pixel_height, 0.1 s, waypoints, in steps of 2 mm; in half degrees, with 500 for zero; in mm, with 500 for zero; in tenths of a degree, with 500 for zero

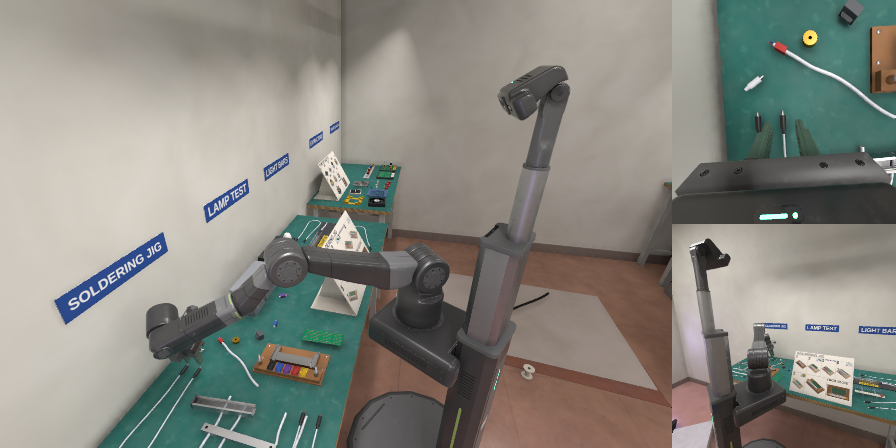R -448 816 734, 6 95 30, 98 0 -20, 32. Base. Camera 1666, 0 43 90, 100 1 0

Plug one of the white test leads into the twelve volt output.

R192359424501501501500 B500500500
